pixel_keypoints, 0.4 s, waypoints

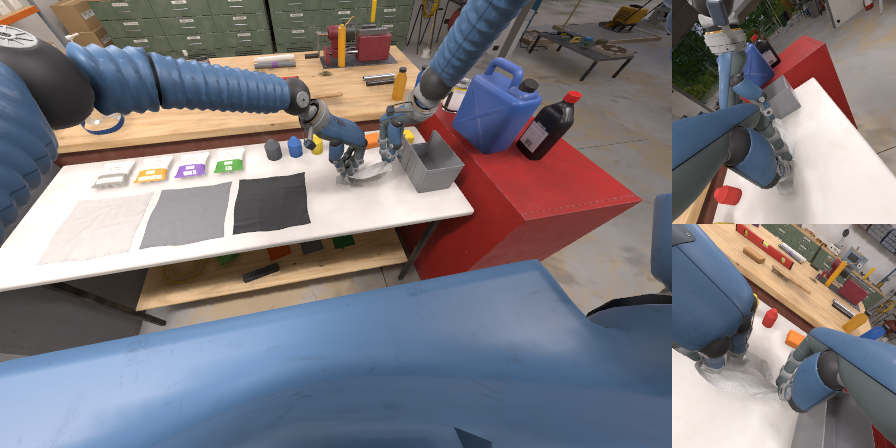R 200 -253 846, 4 69 72, -24 -70 68, 0, tips 26 73 193, 37 90 199, 7 85 197, -22 86 194. L 34 -196 810, -2 50 86, -94 30 -19, 0, tips 27 -69 195, 37 -92 200, 7 -84 197, -22 -84 193. Camera 1473, 0 -58 -81

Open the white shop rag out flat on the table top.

R557385522556434508553430509t503511496i500488495m500498499r500500500 L512412522510455505514452508t502485494i500517494m500503499r500499500
